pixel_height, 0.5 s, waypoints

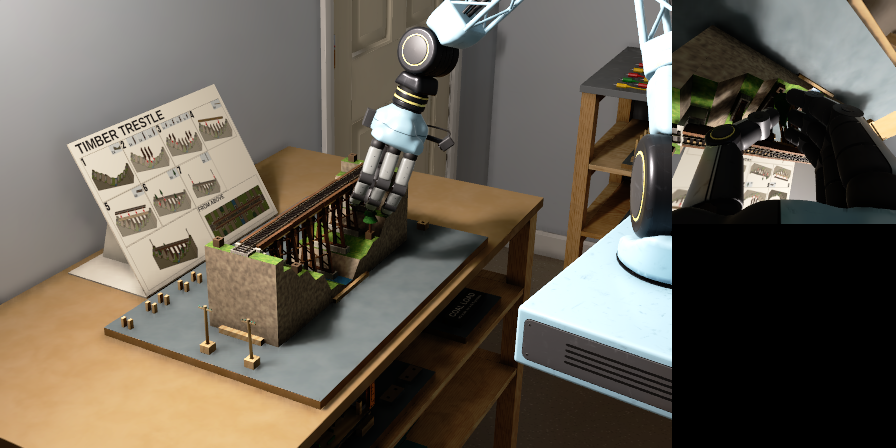R 63 683 1598, -34 94 -10, 1 -10 -99, 9, tips 0 -18 176, 30 11 177, 0 14 179, -30 12 177. Base. Camera 834, 0 42 91, 100 1 0

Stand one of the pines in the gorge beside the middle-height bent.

R372197149501500500505t500497500i500503500m500503499r500502500 B500500500
